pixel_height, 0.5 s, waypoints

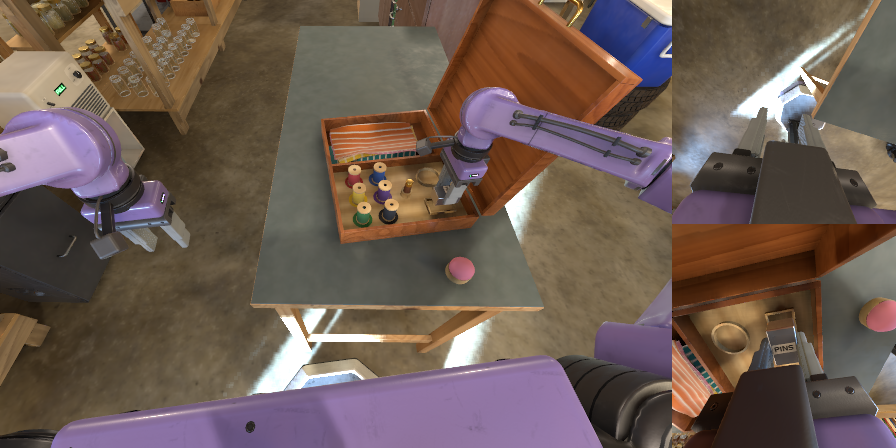R 257 503 409, 1 100 -1, 14 -1 -99, 35. L -294 420 236, 0 100 0, 99 0 14, 46. Base. Camera 583, 0 84 54, 100 0 0

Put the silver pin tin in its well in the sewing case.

R444194069500500500495 L166238162 B500500500
